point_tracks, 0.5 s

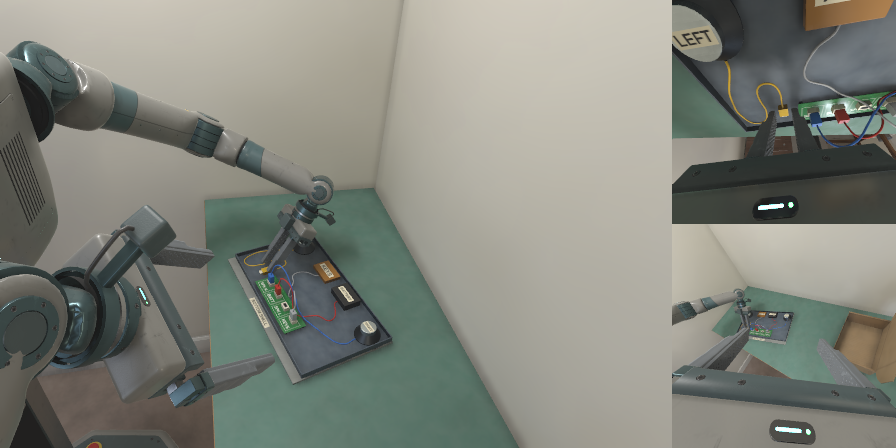R -118 93 505, 34 15 93, 55 77 -32, 128. L -187 112 1301, -56 79 25, 48 56 -68, 29. Base. Camera 929, 8 -79 -60
0: (149.5, 311.9, 0.393)
1: (196.9, 254.5, 0.529)
2: (261.2, 367.2, 0.481)
10: (291.6, 229.5, 1.271)
11: (272.0, 268.2, 1.285)
12: (265.3, 257.5, 1.318)
base: (0.000, 0.000, 0.000)

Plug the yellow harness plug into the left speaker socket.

0: (149.6, 311.9, 0.393)
1: (197.0, 254.4, 0.529)
2: (261.3, 367.1, 0.481)
10: (290.1, 233.4, 1.277)
11: (270.7, 272.0, 1.290)
12: (264.1, 261.3, 1.324)
